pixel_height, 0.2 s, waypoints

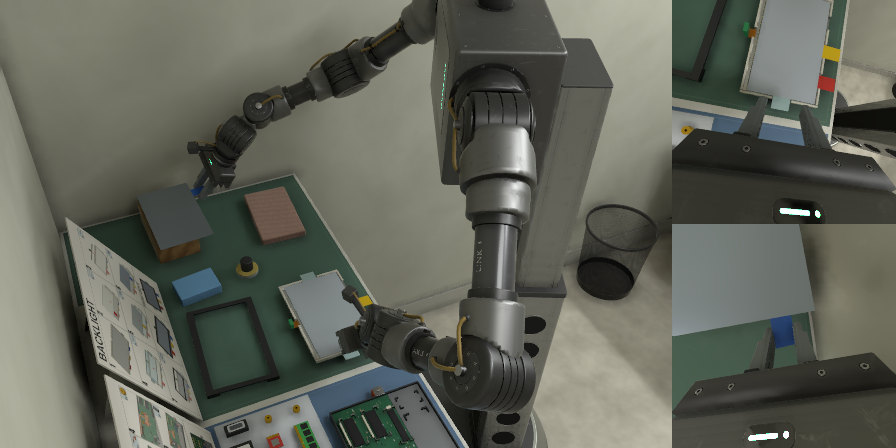R -358 1155 1482, -54 84 4, -42 -31 86, 25. L 34 1151 975, -23 80 55, 92 0 39, 46. Base. Camera 1244, 0 65 76, 100 1 0

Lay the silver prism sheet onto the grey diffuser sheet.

R215190108499501500475 L354338094 B500500500
